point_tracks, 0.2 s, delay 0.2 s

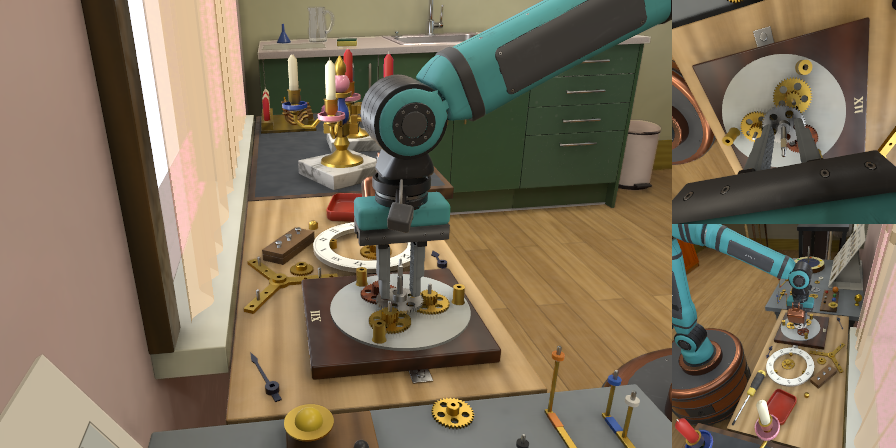R 83 81 725, 3 92 39, -99 7 -9, 29. Camera 417, -3 -92 -39
0: (400.3, 199.4, 0.678)
1: (417.3, 284.0, 0.727)
2: (380.3, 287.1, 0.723)

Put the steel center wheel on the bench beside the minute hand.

0: (400.2, 203.2, 0.680)
1: (416.9, 287.3, 0.730)
2: (380.0, 290.3, 0.725)
